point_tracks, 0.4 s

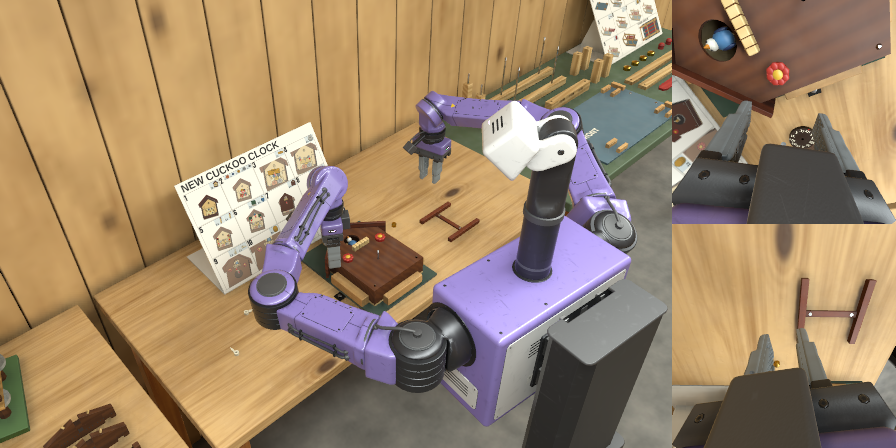R 261 -135 1798, 5 77 64, 80 36 -49, 29. L -9 67 1587, 5 76 65, 14 64 -76, 73. Base. Camera 2031, -5 -77 -64
0: (430.9, 137.6, 1.722)
1: (421.3, 171.7, 1.810)
2: (436.7, 177.4, 1.786)
10: (328.3, 212.8, 1.509)
11: (333.9, 263.5, 1.552)
12: (328.7, 238.1, 1.622)
base: (0.000, 0.000, 0.000)

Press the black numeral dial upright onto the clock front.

0: (430.9, 137.6, 1.722)
1: (421.3, 171.7, 1.810)
2: (436.7, 177.3, 1.786)
10: (294.6, 249.7, 1.500)
11: (289.5, 298.9, 1.546)
12: (307.9, 273.8, 1.608)
